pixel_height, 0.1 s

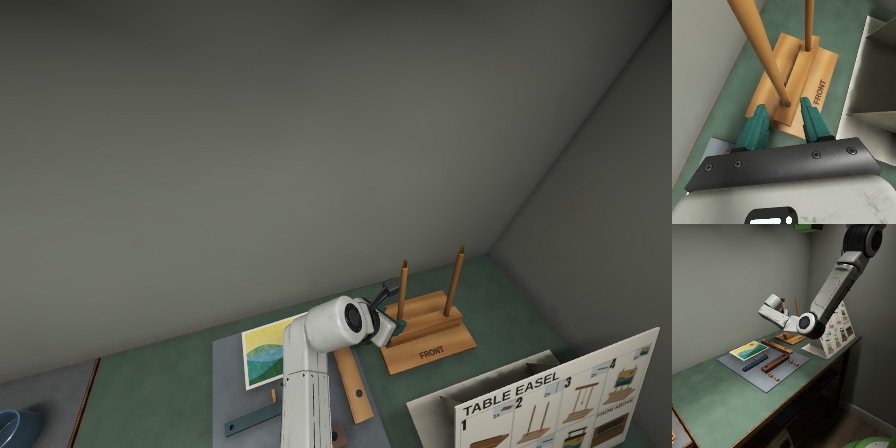R 128 580 236, 57 75 34, 68 -20 -71, 46. Base. Camera 721, 0 73 68, 100 0 0

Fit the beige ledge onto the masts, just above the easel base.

R386317151510507508511 B500500500
